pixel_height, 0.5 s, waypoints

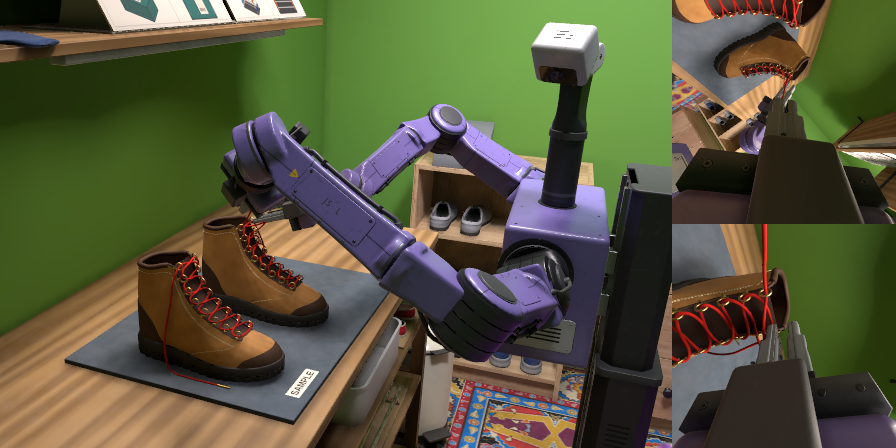R -144 452 1319, -89 34 30, -32 -94 10, 12. L -130 327 1007, -22 60 76, -61 -70 37, 3. Base. Camera 671, 1 34 94, 100 -4 0

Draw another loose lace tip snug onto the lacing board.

R258212218 L249193371495495492497 B500500500
